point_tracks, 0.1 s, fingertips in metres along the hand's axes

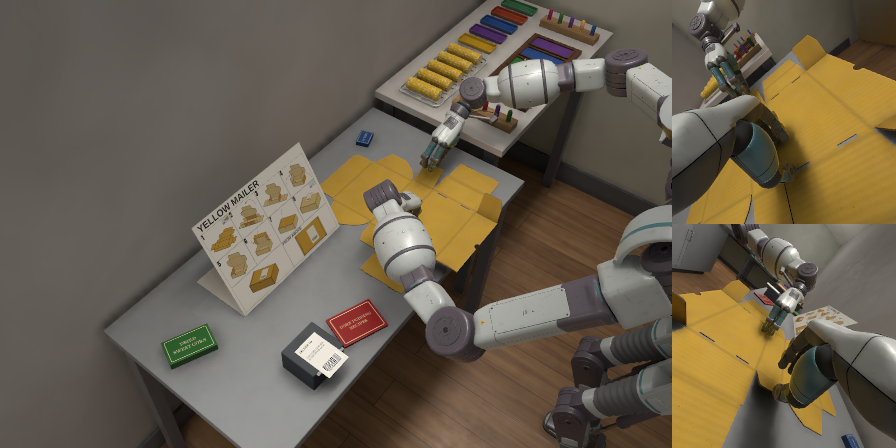R 314 -195 2121, -30 75 59, -59 34 -73, 29, tips 22 32 153, 30 82 155, 6 82 155. L 205 6 2005, -5 60 80, -62 60 -50, 42, tips 22 -27 152, 30 -89 154, 6 -89 154. Base. Camera 1528, 0 -66 -75
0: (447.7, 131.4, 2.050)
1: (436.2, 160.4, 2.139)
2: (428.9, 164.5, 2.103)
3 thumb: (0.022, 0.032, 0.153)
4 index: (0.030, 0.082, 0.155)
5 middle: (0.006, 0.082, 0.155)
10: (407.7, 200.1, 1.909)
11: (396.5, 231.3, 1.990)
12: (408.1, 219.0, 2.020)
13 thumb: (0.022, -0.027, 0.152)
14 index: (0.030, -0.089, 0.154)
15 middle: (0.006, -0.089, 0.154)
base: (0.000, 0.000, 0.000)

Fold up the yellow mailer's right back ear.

0: (446.7, 132.3, 2.052)
1: (434.1, 162.1, 2.134)
2: (429.1, 164.8, 2.110)
3 thumb: (0.023, 0.041, 0.152)
4 index: (0.030, 0.081, 0.155)
5 middle: (0.006, 0.081, 0.154)
10: (406.6, 203.7, 1.919)
11: (395.6, 234.6, 1.999)
12: (407.3, 222.2, 2.030)
13 thumb: (0.022, -0.026, 0.153)
14 index: (0.030, -0.088, 0.154)
